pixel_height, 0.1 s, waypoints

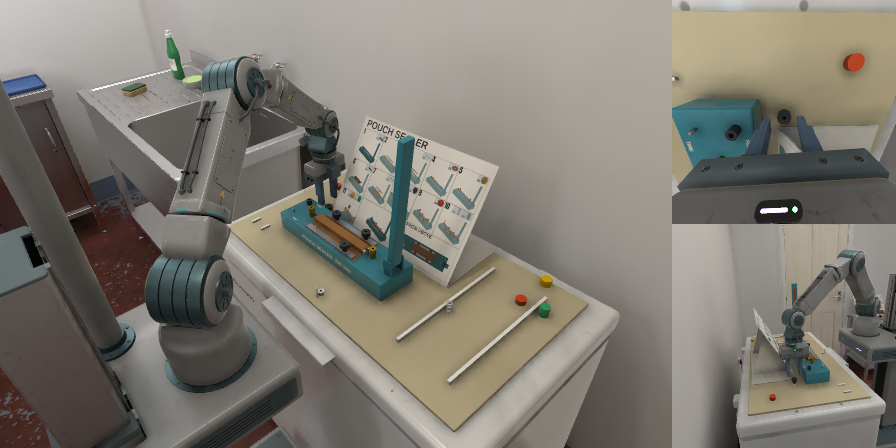R -67 704 1117, 0 100 0, 72 0 70, 37. Base. Camera 764, -4 58 81, 100 6 0

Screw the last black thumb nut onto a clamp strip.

R327201043500501500500 B500500500
